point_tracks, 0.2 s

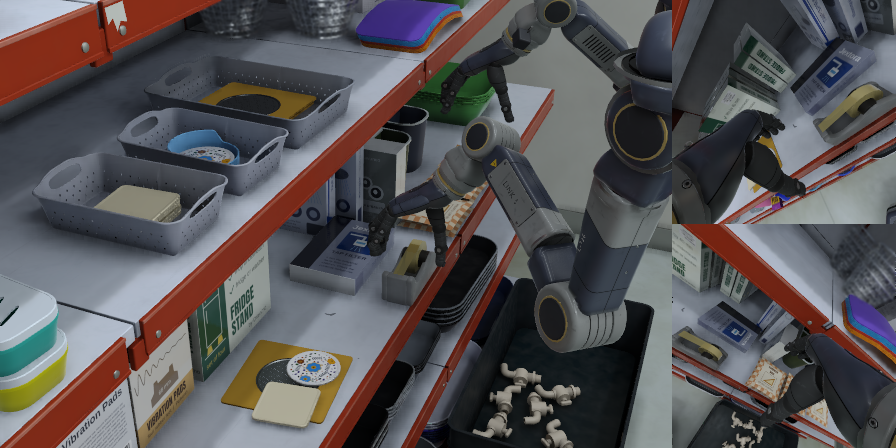R 255 -203 1583, 1 87 49, -91 -19 36, 96, tips 15 -12 123, 21 106 124, 4 106 125, -13 107 122, -28 104 102. L 121 46 1436, -7 94 33, 91 19 -36, 88, tips 15 5 124, 21 -99 125, 4 -98 125, -12 -99 122, -28 -98 106. Camera 879, -1 -87 -49
0: (480.9, 45.8, 1.524)
1: (507.8, 115.1, 1.562)
2: (445.4, 105.8, 1.604)
3: (0.015, -0.012, 0.123)
4: (0.021, 0.106, 0.124)
5: (0.004, 0.106, 0.125)
6: (-0.013, 0.107, 0.122)
7: (-0.028, 0.104, 0.102)
10: (416.2, 181.1, 1.396)
11: (440.7, 258.1, 1.416)
12: (378.4, 244.6, 1.455)
13: (0.015, 0.005, 0.124)
14: (0.021, -0.099, 0.125)
15: (0.004, -0.098, 0.125)
16: (-0.012, -0.099, 0.122)
17: (-0.028, -0.098, 0.106)

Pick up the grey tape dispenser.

0: (481.1, 45.8, 1.524)
1: (507.8, 115.1, 1.562)
2: (445.5, 105.7, 1.604)
10: (418.7, 182.6, 1.446)
11: (440.6, 258.2, 1.461)
12: (380.4, 244.6, 1.501)
16: (-0.013, -0.099, 0.122)
17: (-0.028, -0.099, 0.105)
